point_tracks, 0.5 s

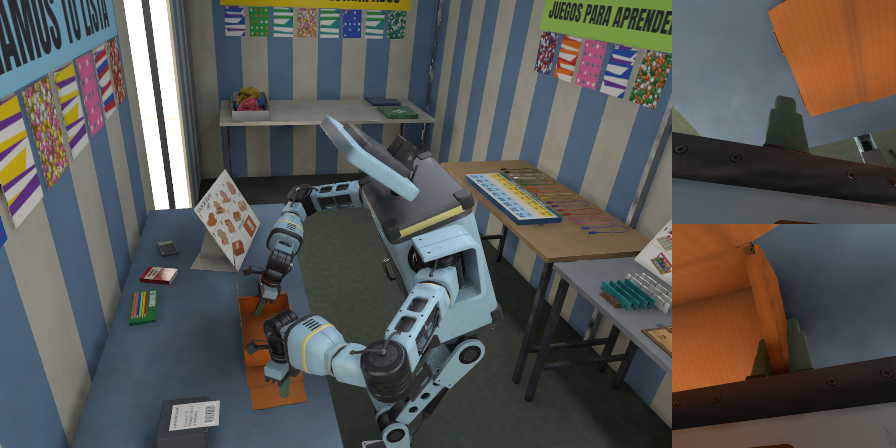R -271 296 1632, -41 84 35, -23 -47 85, 9. L -137 443 1255, -2 91 42, 39 -38 84, 0. Base. Camera 1041, 4 -89 -46
0: (268.7, 281.4, 1.589)
1: (256.5, 312.0, 1.619)
2: (255.8, 306.7, 1.644)
10: (282.1, 354.9, 1.205)
11: (285.1, 388.4, 1.263)
12: (281.4, 393.5, 1.246)
base: (0.000, 0.000, 0.000)

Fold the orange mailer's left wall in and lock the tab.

0: (268.8, 284.3, 1.594)
1: (255.8, 313.4, 1.629)
2: (255.3, 309.4, 1.647)
10: (282.5, 372.9, 1.225)
11: (285.6, 405.2, 1.283)
12: (282.2, 410.5, 1.266)
